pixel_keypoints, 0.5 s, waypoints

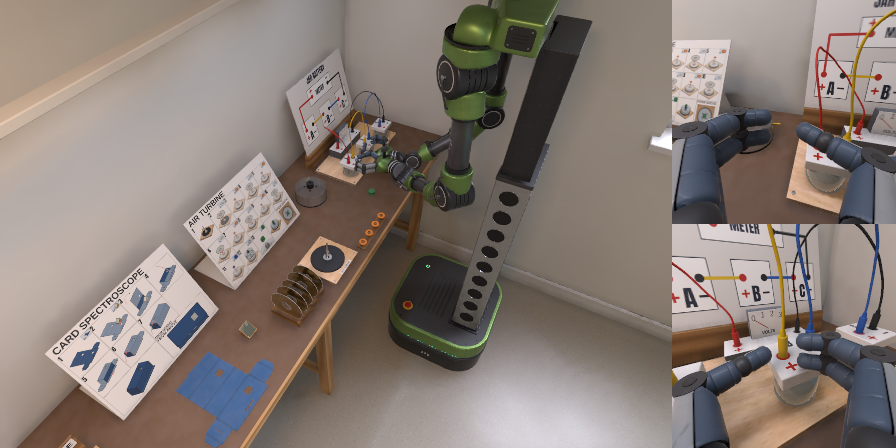R 138 -363 1985, -57 -59 58, 82 -48 31, 24, tips 0 -21 129, 12 20 130, -12 20 131. L 81 -260 1822, -97 -17 19, 26 -66 70, 24, tips 0 21 129, 12 -20 131, -12 -20 131. Base. Camera 2138, -2 -68 -73

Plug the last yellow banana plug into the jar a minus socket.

R555402486533385485543376487t500500500i500500500m500501500 L548409500520397502518408497t500501500i500500500m500500499 B500500500
